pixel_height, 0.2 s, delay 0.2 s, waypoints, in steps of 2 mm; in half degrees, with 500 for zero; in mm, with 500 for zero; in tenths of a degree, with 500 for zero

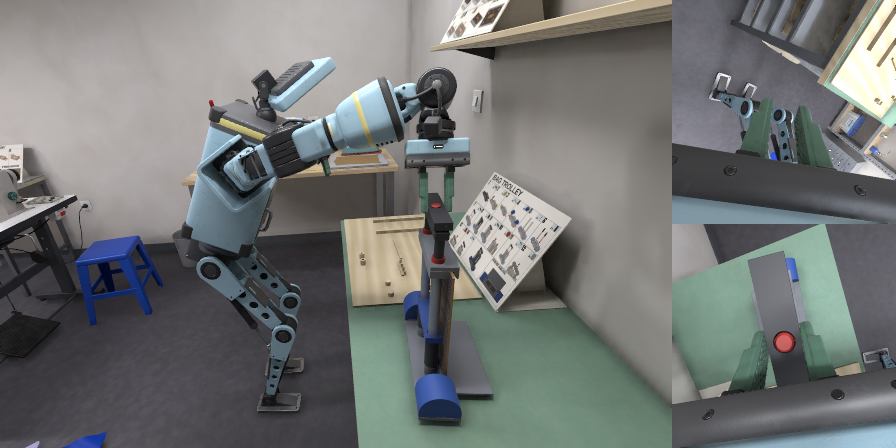R 172 244 607, -4 94 -34, -100 0 9, 32. L -72 469 1704, 21 81 -54, 30 -58 -75, 23. Base. Camera 1403, -3 40 91, 100 7 0

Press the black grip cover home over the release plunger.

R434206579499500500470 L327172467500500500500 B500500500
